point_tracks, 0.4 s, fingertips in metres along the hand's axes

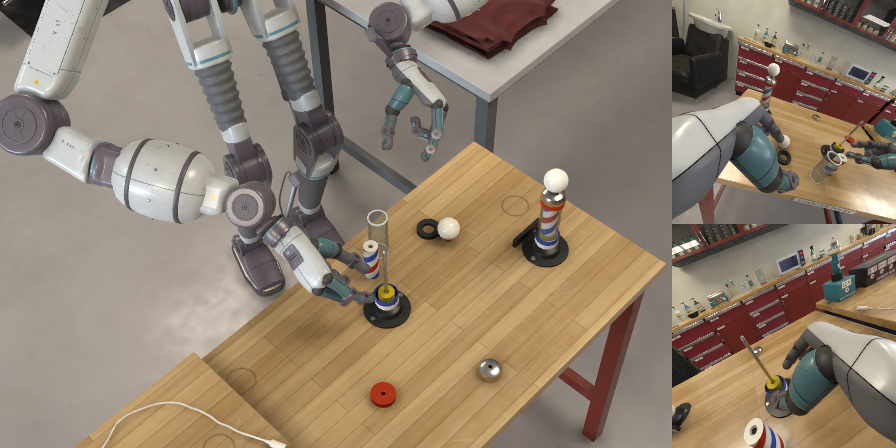R 50 107 1835, 83 31 47, 9 75 -65, 27, tips 22 25 153, 22 91 155, 8 54 91. L 142 -153 1966, -29 95 7, -90 -30 32, 39, tips 22 -17 154, 21 -98 155, 9 -54 93. Base. Camera 1565, -6 -64 -77
0: (307.3, 262.3, 1.778)
1: (360.6, 270.9, 1.850)
2: (363.5, 291.3, 1.819)
3 thumb: (0.022, 0.025, 0.153)
4 index: (0.022, 0.091, 0.155)
5 middle: (0.008, 0.054, 0.091)
10: (425.2, 87.0, 1.958)
11: (393.5, 141.5, 1.975)
12: (420.8, 149.6, 1.957)
13 thumb: (0.022, -0.017, 0.154)
14 index: (0.021, -0.098, 0.155)
15 middle: (0.009, -0.054, 0.093)
base: (0.000, 0.000, 0.000)

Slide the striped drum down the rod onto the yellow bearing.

0: (307.5, 237.2, 1.761)
1: (352.9, 240.0, 1.851)
2: (361.8, 256.9, 1.824)
3 thumb: (0.022, 0.026, 0.153)
4 index: (0.022, 0.089, 0.155)
5 middle: (0.008, 0.055, 0.093)
10: (425.2, 86.9, 1.958)
11: (393.5, 141.5, 1.975)
12: (420.9, 149.6, 1.957)
15 middle: (0.009, -0.055, 0.092)
